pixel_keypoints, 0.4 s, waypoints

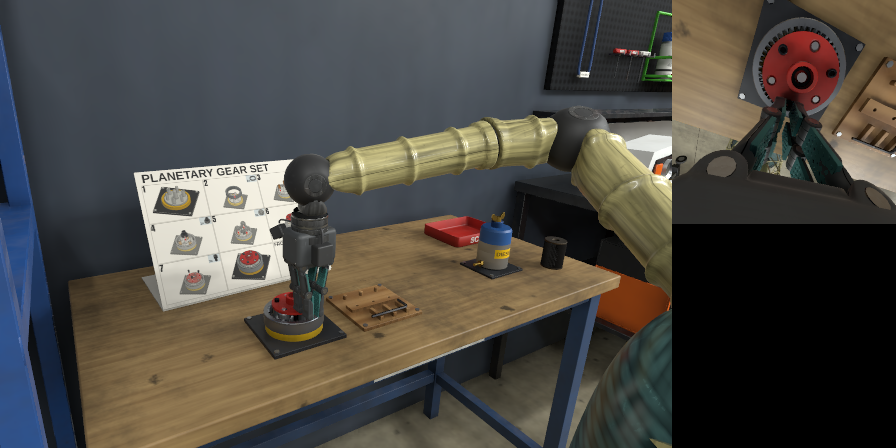R -50 146 825, -3 95 31, 79 -16 59, 8. Base. Camera 473, 3 -95 -31

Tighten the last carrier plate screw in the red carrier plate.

R471527497465620502475617493 B500500500
